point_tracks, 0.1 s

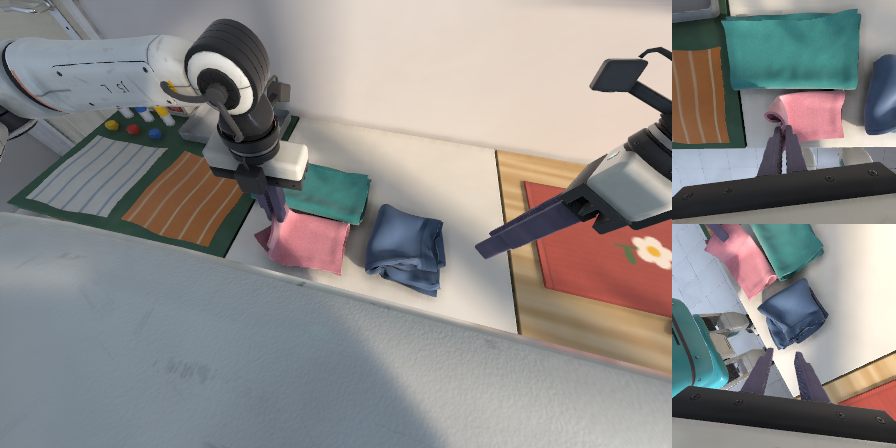R 239 27 337, -30 49 82, 78 -37 51, 39. L -116 -20 438, -7 49 87, 99 17 -2, 7. Base. Head 14 60. Camera 1277, 0 -50 -87
0: (593.6, 192.6, 0.239)
1: (485.6, 249.1, 0.322)
2: (502.1, 233.0, 0.352)
10: (262.1, 170.3, 0.333)
11: (282.2, 214.0, 0.437)
12: (268.7, 211.7, 0.438)
base: (0.000, 0.000, 0.000)
head: (0.251, 1.051)

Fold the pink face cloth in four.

0: (593.6, 192.6, 0.239)
1: (485.5, 249.1, 0.322)
2: (502.0, 233.0, 0.352)
10: (271.7, 171.7, 0.332)
11: (289.8, 215.3, 0.436)
12: (276.0, 213.0, 0.436)
head: (0.249, 1.049)
